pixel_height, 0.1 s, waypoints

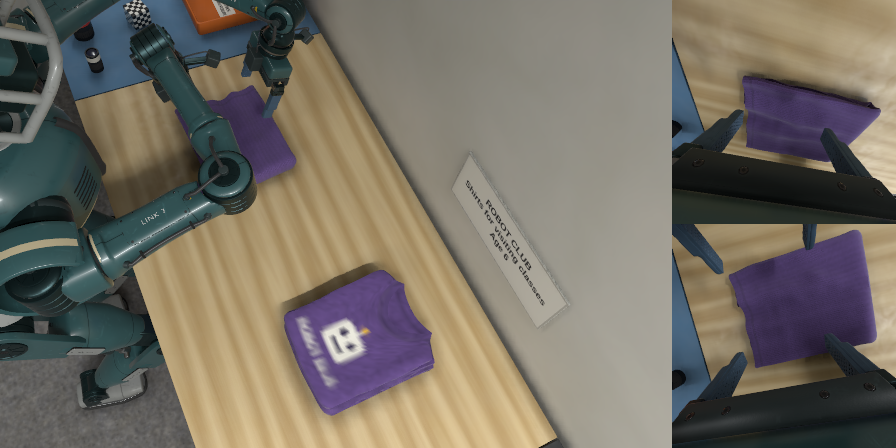R -188 1040 795, 26 96 11, 42 -1 -91, 108. L -69 1045 852, -27 96 -13, 42 0 -91, 108. Base. Camera 1134, 8 88 46, 100 -10 0

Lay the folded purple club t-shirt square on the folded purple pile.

R197108099500500500500 L257092092501500501500 B500499500
